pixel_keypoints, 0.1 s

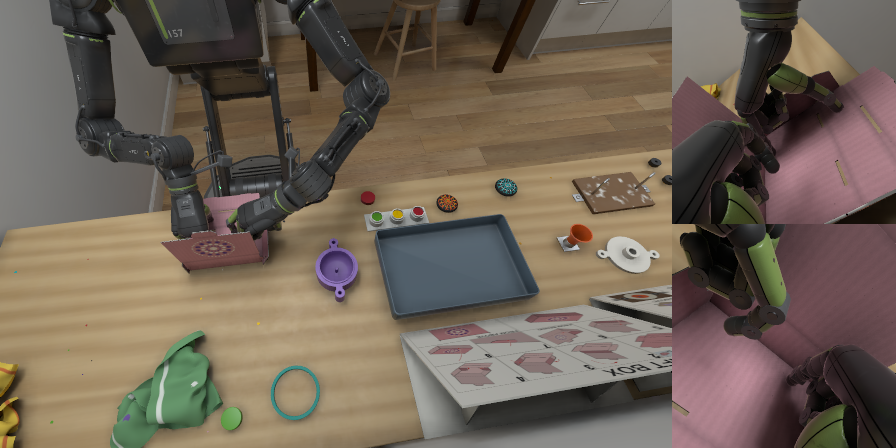R -308 37 835, 1 52 85, 19 83 -52, 69, tips 16 -12 122, 15 100 125, 6 44 74, -10 40 66, -21 39 60. L -192 17 810, -20 54 82, 95 -8 29, 34, tips 15 -13 110, 15 -81 113, 6 -43 74, -10 -40 66, -21 -39 60. Base. Camera 749, 0 -51 -86

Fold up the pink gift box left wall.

R358483512375503506375542516t503504501i502495501m500500501r500500500l500500500 L419466504429509502409511505t502500502i500500500m500500500r500500500l500500500 B500500500
